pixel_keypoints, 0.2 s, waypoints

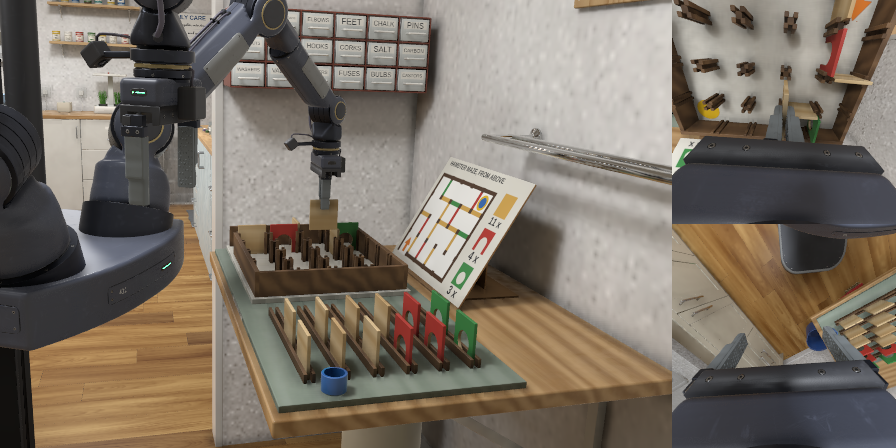R -198 -45 784, -4 97 22, 22 -21 95, 110. L -28 -48 1627, -4 97 23, -27 -23 94, 5. Base. Camera 1265, 4 -97 -22

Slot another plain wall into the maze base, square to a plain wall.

L489398501486471499489473503 B500500500
